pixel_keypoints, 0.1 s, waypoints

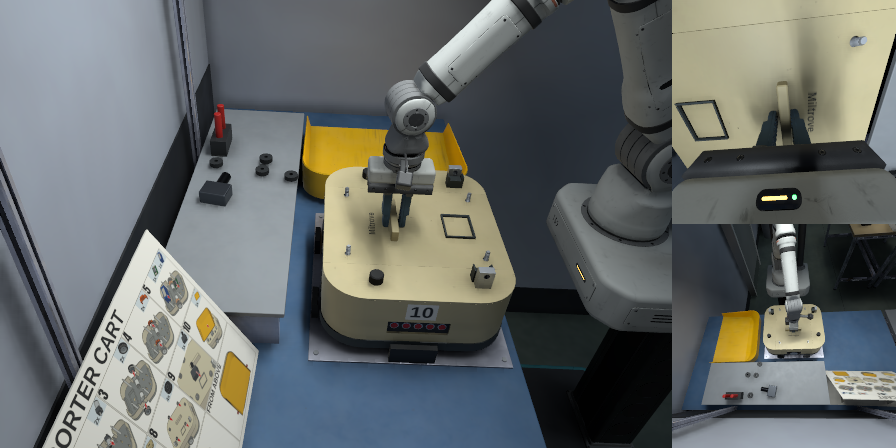R 106 -9 997, -5 78 63, -100 -4 -3, 19. Base. Camera 769, 6 -77 -63

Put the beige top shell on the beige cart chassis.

R563411503569494502543493502 B500500500
